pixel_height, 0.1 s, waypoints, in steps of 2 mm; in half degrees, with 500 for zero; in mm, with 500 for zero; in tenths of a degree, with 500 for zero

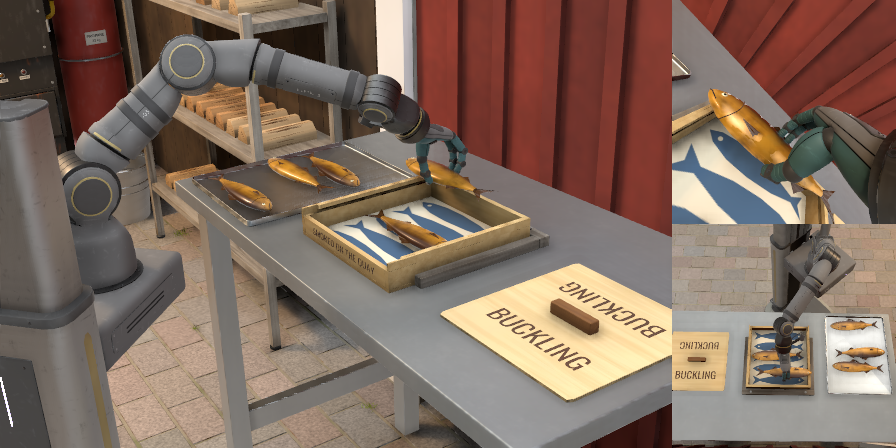R 161 567 1483, 15 98 10, 84 -18 51, 43, tips 13 10 104, 18 66 105, 4 66 105. Base. Camera 1525, -2 41 91, 100 5 0

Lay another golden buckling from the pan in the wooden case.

R448183470513499480486t501509499i500494499m500497499 B500500500
